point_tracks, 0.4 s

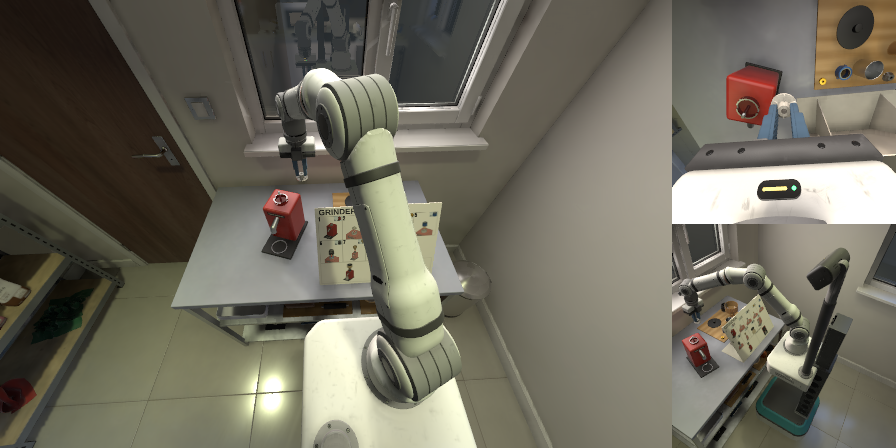R -122 -183 785, 0 62 79, 100 -4 3, 17. Base. Camera 1600, 0 -62 -78
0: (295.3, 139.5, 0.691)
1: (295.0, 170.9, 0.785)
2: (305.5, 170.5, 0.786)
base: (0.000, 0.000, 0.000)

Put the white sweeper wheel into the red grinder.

0: (269.1, 147.1, 0.668)
1: (272.7, 178.5, 0.762)
2: (281.9, 178.2, 0.763)
